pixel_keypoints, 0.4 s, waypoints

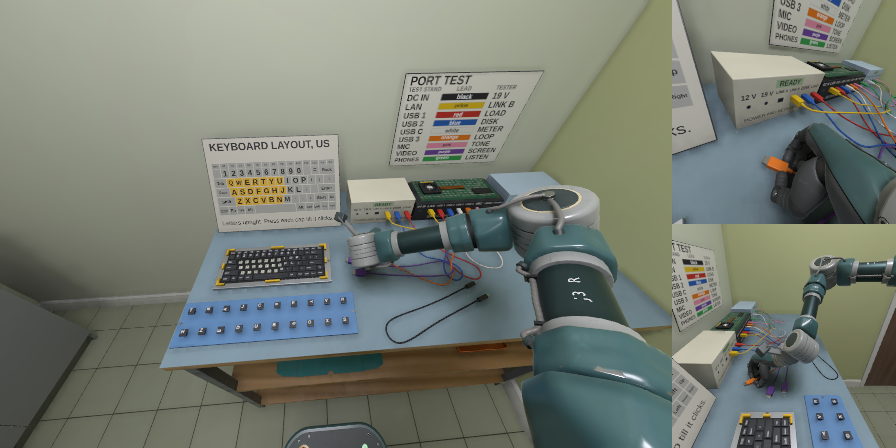R 92 72 737, -22 39 89, 76 -51 41, 5, tips 18 31 107, 18 60 109, 6 43 75, -10 40 66, -21 40 60. Base. Head -4 45. Camera 571, 0 -71 -71

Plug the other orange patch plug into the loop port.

R542509493526531497530527491t501515493i503486490m500500497r500500497l500500497 B500500500
